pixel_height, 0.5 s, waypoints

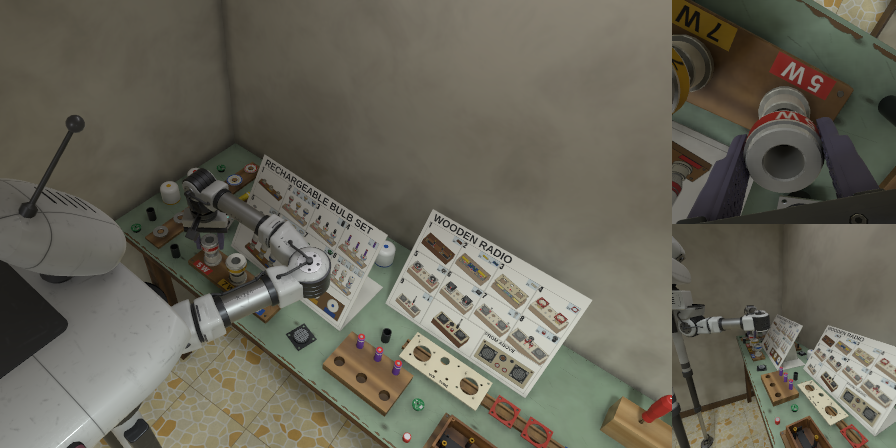R -268 1112 904, 0 100 -1, -100 0 -4, 49. Base. Camera 1199, 5 74 67, 100 -7 0

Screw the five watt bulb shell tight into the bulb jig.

R209243087500628499490
